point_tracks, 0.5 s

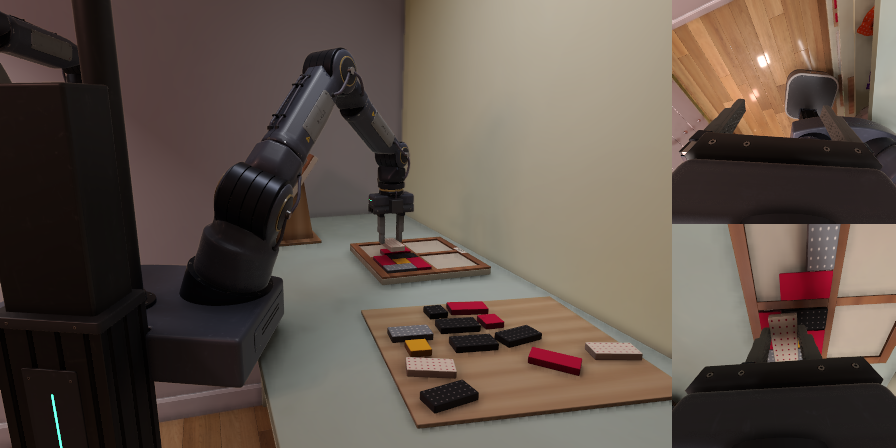R 146 38 1272, 1 97 25, 96 -8 26, 38. L -589 -161 1149, 1 97 24, 99 3 -13, 110. Base. Camera 436, -1 -97 -25
0: (390.2, 193.0, 1.243)
1: (379.2, 237.9, 1.265)
2: (399.5, 236.0, 1.280)
10: (85.7, 105.8, 1.120)
11: (117.3, 157.0, 1.140)
12: (67.9, 156.6, 1.158)
base: (0.000, 0.000, 0.000)

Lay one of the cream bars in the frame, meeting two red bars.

0: (371.3, 194.6, 1.324)
1: (362.2, 236.6, 1.348)
2: (379.6, 235.2, 1.360)
10: (85.6, 105.9, 1.120)
11: (117.2, 157.1, 1.141)
12: (67.8, 156.7, 1.158)
